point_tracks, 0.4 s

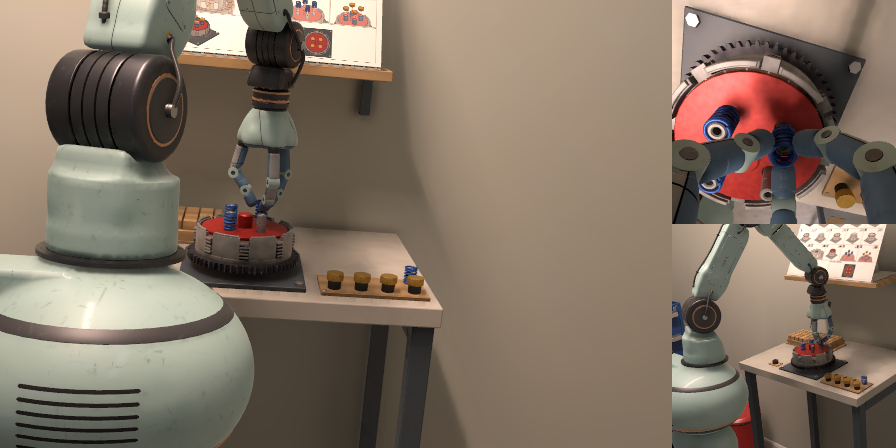R -119 -39 1461, -10 97 24, 98 14 -13, 16, tips 0 -16 146, 13 8 145, -14 8 145. Base. Camera 431, 9 -97 -24
0: (267.6, 125.7, 1.432)
1: (250.6, 197.7, 1.463)
2: (272.3, 200.7, 1.458)
3: (0.000, -0.016, 0.146)
4: (0.013, 0.008, 0.145)
5: (-0.014, 0.008, 0.145)
base: (0.000, 0.000, 0.000)

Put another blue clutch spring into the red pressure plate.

0: (267.1, 131.6, 1.434)
1: (254.6, 204.0, 1.464)
2: (267.4, 205.7, 1.461)
3: (0.000, -0.010, 0.142)
4: (0.006, 0.003, 0.141)
5: (-0.005, 0.003, 0.140)
